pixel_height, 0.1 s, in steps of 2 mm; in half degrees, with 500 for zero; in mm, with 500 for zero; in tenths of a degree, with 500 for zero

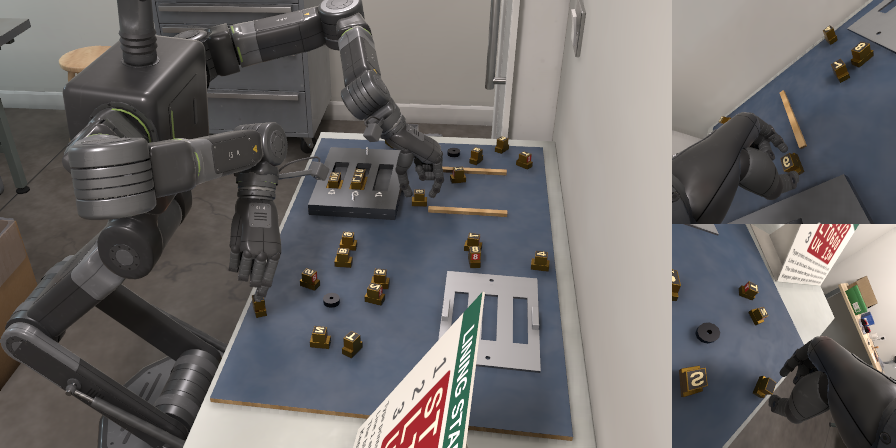R -158 727 938, -25 97 -5, 22 0 -98, 17, tips 15 24 125, 15 69 126, 6 44 74, -10 40 66, -22 39 60. L 131 751 1248, 0 100 0, -99 0 10, 17, tips 15 -24 125, 15 -70 126, 6 -44 74, -10 -40 66, -21 -39 60. Base. Camera 1670, -2 55 84, 100 5 0

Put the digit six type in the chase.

R256284472500500500501t500500500i500500500m500500500r500500499l500500500 L419191459500500500493t500494500i500506500m500500500r500500499l500500500 B500500500
